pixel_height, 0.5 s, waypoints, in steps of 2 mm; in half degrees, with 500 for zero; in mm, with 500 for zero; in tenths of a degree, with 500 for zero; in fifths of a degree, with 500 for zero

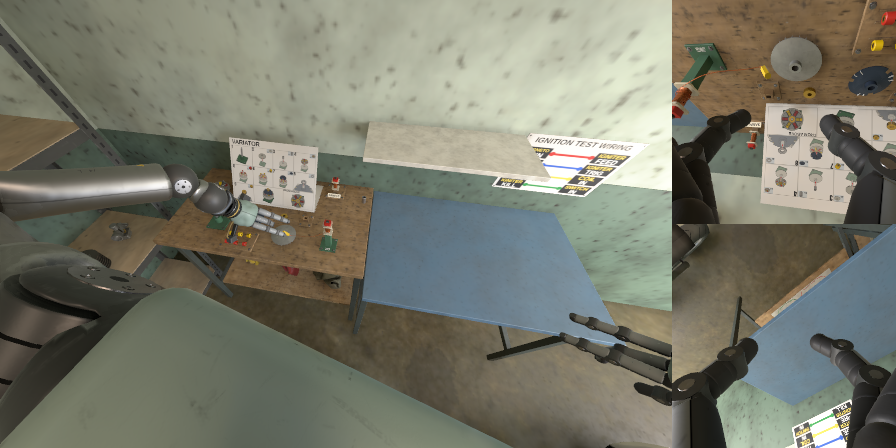R 502 464 33, 0 97 22, -71 -15 68, 46, tips 0 -32 145, 23 103 129, 0 31 147, -23 103 129. L -261 608 485, 22 89 39, -93 8 35, 61, tips 0 42 145, 23 -102 130, 0 -37 147, -23 -100 132. Base. Head 23 52. Camera 1650, 0 79 61, 100 0 0

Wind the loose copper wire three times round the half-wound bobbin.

R626372593500500500501t500499500i500501499m500500500r500501499 L247222534500500500499t500498500i500499500m500499500r500497497 B500500500 E500500
